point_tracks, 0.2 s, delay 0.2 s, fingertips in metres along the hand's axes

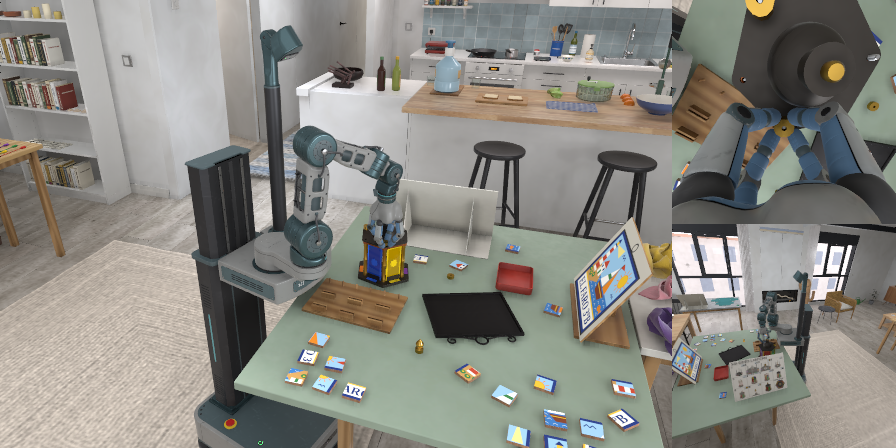R 164 55 1710, 2 84 54, 87 26 -43, 20, tips 0 -19 158, 20 0 158, 0 20 158, -20 0 158. Base. Camera 1801, 0 -89 -45
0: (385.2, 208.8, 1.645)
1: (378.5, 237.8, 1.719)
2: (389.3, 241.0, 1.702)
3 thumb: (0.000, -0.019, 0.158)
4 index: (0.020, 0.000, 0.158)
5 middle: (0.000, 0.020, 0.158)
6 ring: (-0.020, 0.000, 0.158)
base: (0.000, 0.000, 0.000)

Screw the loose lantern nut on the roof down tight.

0: (385.2, 209.0, 1.646)
1: (381.0, 238.7, 1.715)
2: (386.8, 240.4, 1.706)
3 thumb: (0.000, -0.002, 0.149)
4 index: (-0.004, 0.000, 0.144)
5 middle: (0.000, -0.004, 0.143)
6 ring: (0.004, 0.000, 0.144)
